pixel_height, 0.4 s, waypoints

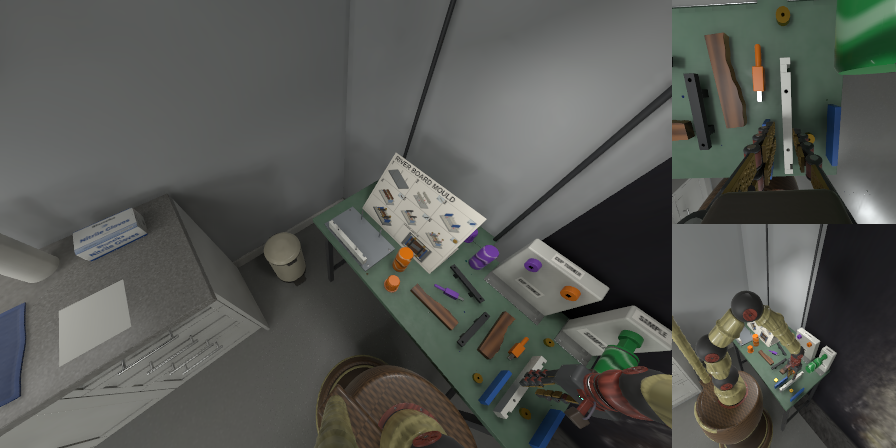R 559 776 -31, -2 100 1, 60 2 -80, 27. Base. Camera 875, 0 83 55, 100 0 0

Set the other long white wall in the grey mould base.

R522384030499500499500 B500500500
